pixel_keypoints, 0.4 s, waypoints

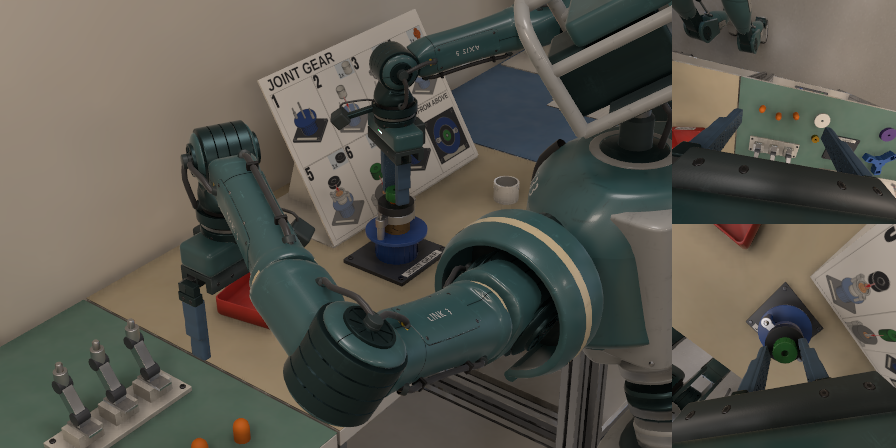R 94 -53 1765, 4 87 49, -36 -45 82, 40. L -107 109 1247, 4 87 50, -65 40 -65, 110. Base. Camera 964, -4 -87 -50

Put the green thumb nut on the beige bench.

R557345499558452509559443491 L395505500 B500500500
